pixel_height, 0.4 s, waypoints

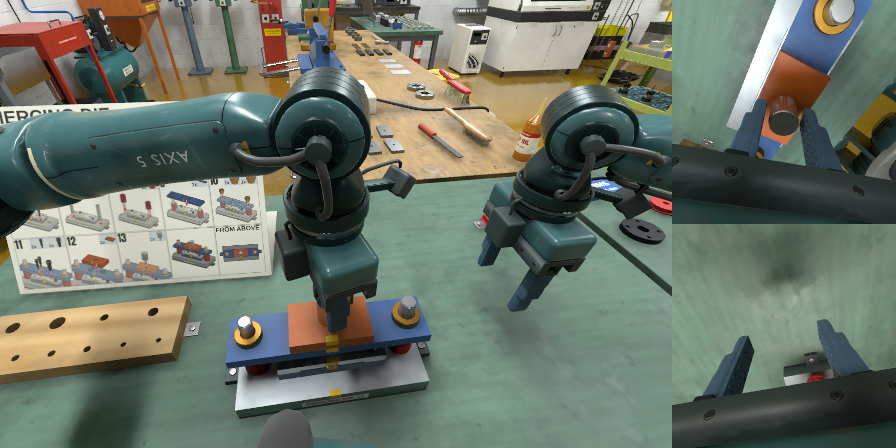R 223 318 265, 0 100 0, 14 0 -99, 66. L -8 290 205, 0 100 0, 38 0 -93, 35. Base. Head -8 40. Camera 428, 0 64 77, 100 0 0

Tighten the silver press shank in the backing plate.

R501278109500500500500 L329304138501437501500 B500500500 E501500
